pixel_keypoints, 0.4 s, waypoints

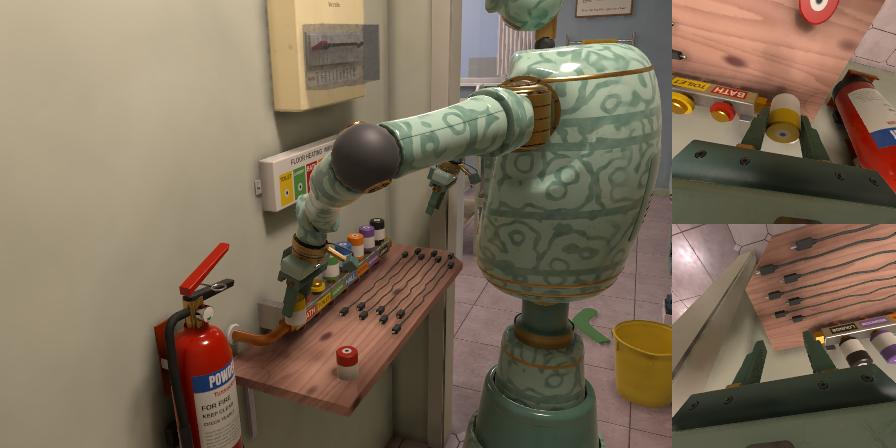R 281 -48 1624, -26 86 44, -46 29 -84, 52. L -81 161 1117, -24 87 43, -47 29 -84, 41. Base. Camera 615, -4 -95 -31

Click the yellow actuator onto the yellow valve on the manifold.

R610418500600469500592479500 L484496595465574595477561585 B500500500
